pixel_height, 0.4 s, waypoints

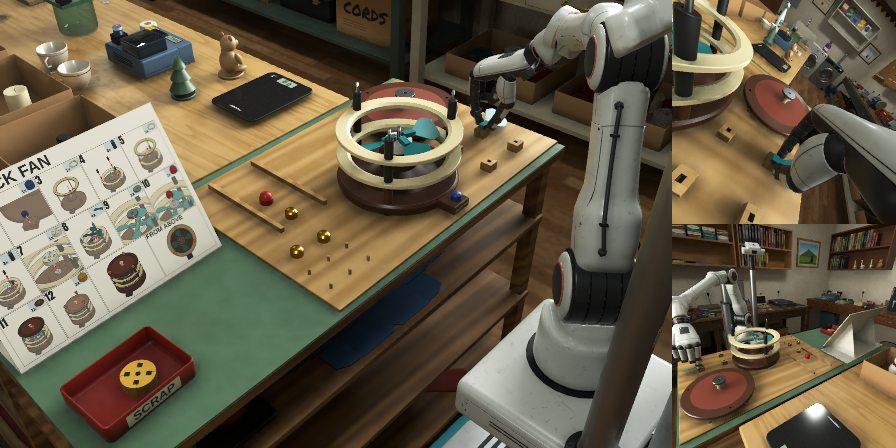R 323 837 1428, -5 100 5, -73 -7 68, 0, tips 21 50 176, 24 82 178, 9 62 94, -14 57 84, -30 58 75. Base. Camera 883, -2 62 78, 100 3 0

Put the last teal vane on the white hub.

R486110068500500500501t501505499i501495498m500501496r499502498l500501498 B500500500
